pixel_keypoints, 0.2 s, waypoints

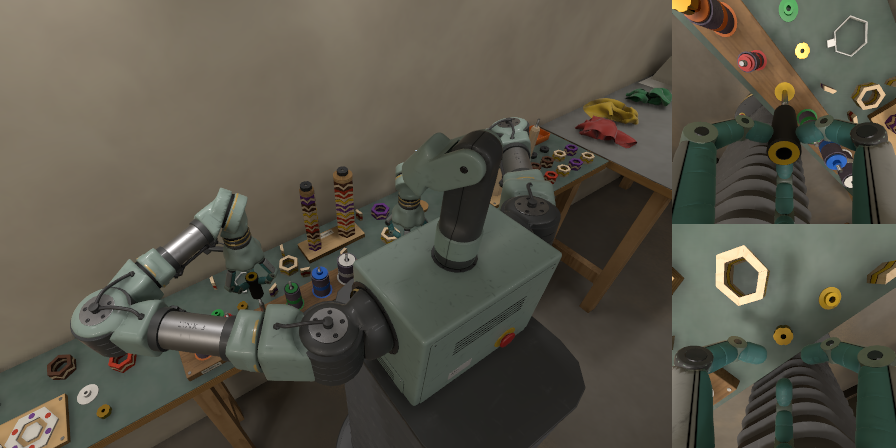R 210 51 1147, 7 72 69, 77 40 -50, 39, tips 0 -28 132, 24 14 133, -24 14 133. L -202 143 933, 7 72 69, -35 -63 69, 27, tips 0 22 131, 19 -10 132, -18 -10 132. Base. Camera 924, -7 -72 -69

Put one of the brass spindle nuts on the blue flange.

R570495525558530524577544521t500500500i500500500m500500500 L408546520418587513421601524t500495497i492504496m507504497 B500500500
